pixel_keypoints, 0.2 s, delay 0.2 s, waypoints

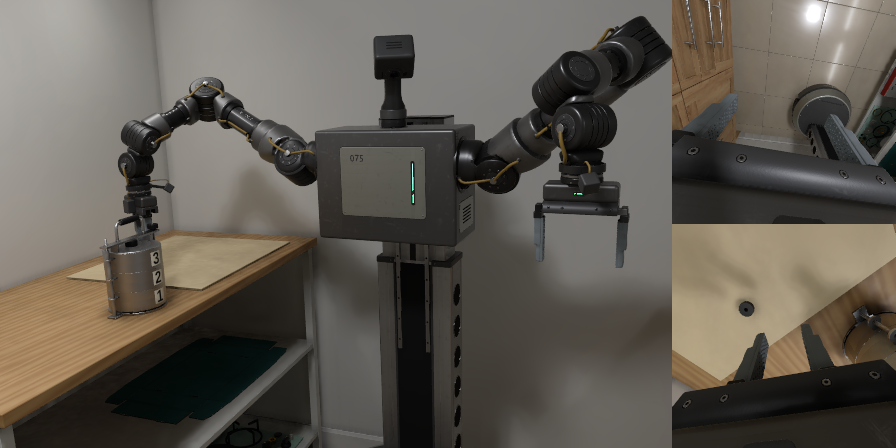R -539 39 1819, 5 98 20, 67 11 -73, 43. L 394 52 1047, 4 98 21, -89 -6 45, 110. Base. Camera 1368, -4 -98 -21

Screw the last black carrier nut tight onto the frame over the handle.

R304482536301541533315545539 L744436500700541500784550500 B500500500
